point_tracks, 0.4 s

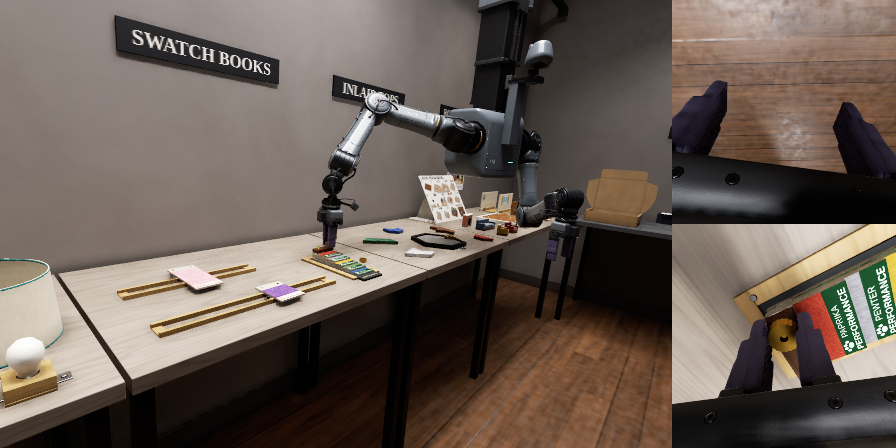R -24 66 1285, -6 98 20, 48 21 -85, 24. L 807 114 1312, -6 98 20, 83 -6 55, 94. Base. Camera 382, 6 -98 -20
0: (330.1, 208.3, 1.261)
1: (325.3, 240.1, 1.304)
2: (331.0, 243.3, 1.266)
10: (563.8, 222.0, 1.288)
11: (565.2, 252.7, 1.343)
12: (549.7, 256.1, 1.280)
base: (0.000, 0.000, 0.000)

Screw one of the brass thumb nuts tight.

0: (330.0, 208.4, 1.261)
1: (327.4, 239.7, 1.311)
2: (328.8, 243.7, 1.258)
10: (563.8, 222.0, 1.288)
11: (565.1, 252.7, 1.343)
12: (549.7, 256.1, 1.280)
